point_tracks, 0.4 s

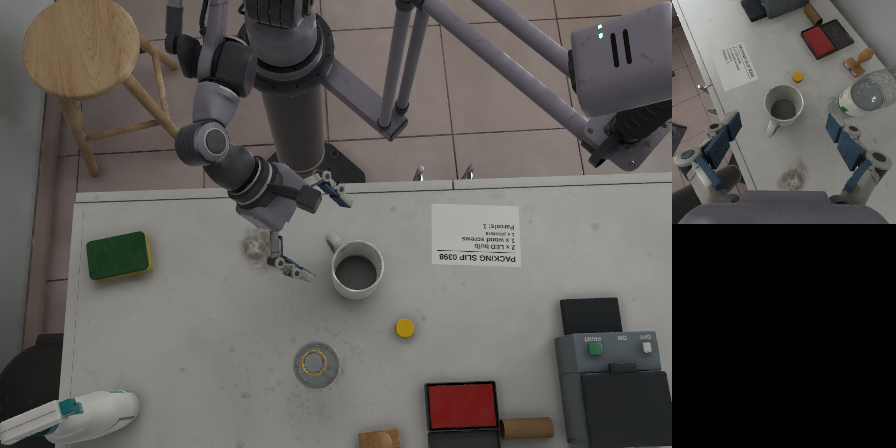R -10 23 855, 61 49 63, -45 86 -23, 106. Camera 1820, 0 -26 -97
0: (269.8, 195.3, 0.780)
1: (347.7, 201.0, 0.870)
2: (306.8, 279.4, 0.841)

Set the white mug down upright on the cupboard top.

done
